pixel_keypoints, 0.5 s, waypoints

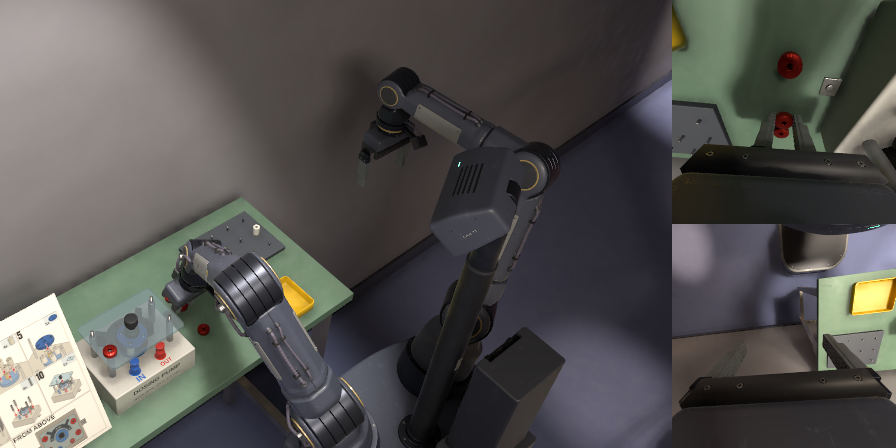R 100 -118 1869, -12 70 70, -73 42 -54, 110. L -331 173 1829, -33 49 80, -70 45 -56, 24. Base. Camera 1479, 12 -70 -71

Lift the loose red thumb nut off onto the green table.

R553356500 L357588504343627508350620500 B500500500
